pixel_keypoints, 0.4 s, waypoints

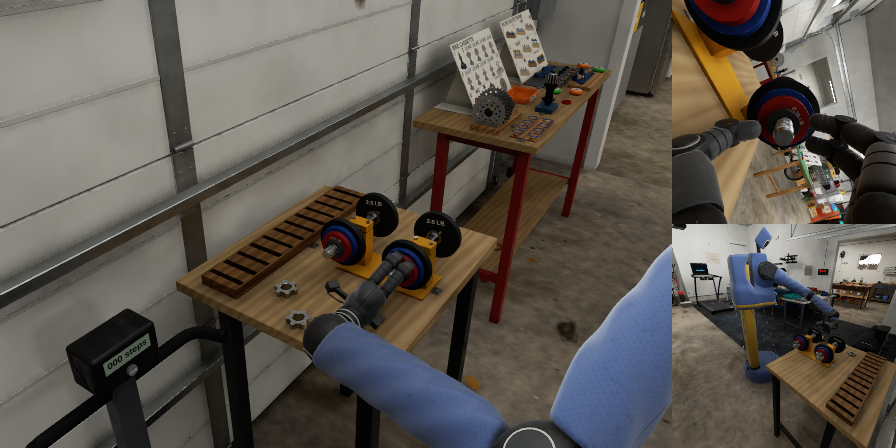R 128 111 1252, 56 -41 72, 35 -67 -65, 55, tips 0 -39 162, 15 38 160, -15 38 160. Base. Camera 831, 1 -86 -50

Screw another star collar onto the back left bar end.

R515611445540582449553552450t500503497i500497500m500497500 B500500500
